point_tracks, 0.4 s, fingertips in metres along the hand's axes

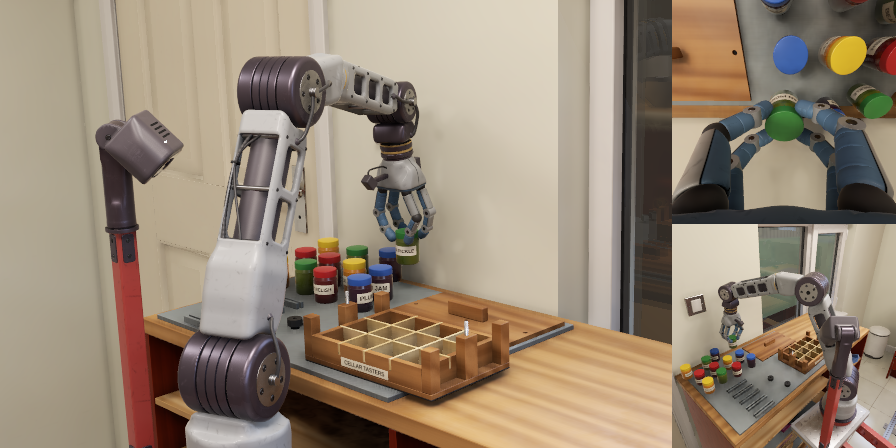R 133 17 2055, 13 94 31, -69 -13 71, 23, tips 19 -19 146, 18 20 146, -18 21 146, -18 -20 146. Base. Camera 601, -5 -97 -22
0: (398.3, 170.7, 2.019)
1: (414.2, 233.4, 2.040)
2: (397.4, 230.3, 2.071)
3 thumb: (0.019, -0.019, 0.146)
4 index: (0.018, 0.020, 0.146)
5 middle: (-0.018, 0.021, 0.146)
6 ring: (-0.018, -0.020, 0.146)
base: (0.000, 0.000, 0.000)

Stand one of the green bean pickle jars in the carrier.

0: (394.7, 160.3, 1.926)
1: (408.3, 225.6, 1.953)
2: (396.8, 223.5, 1.973)
3 thumb: (0.018, -0.008, 0.141)
4 index: (0.018, 0.002, 0.139)
5 middle: (-0.018, 0.002, 0.139)
6 ring: (-0.018, -0.002, 0.139)
